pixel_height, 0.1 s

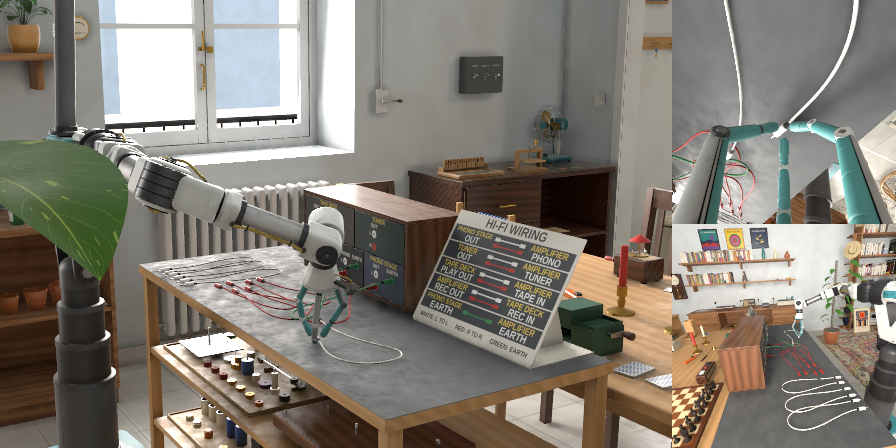R -47 681 2034, -8 93 35, -92 7 -40, 20, tips 0 -16 199, 14 9 199, -14 9 200. Base. Camera 700, 0 20 98, 100 0 0

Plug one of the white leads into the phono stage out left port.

R316338009500500500501t500500500i500500500m501500499
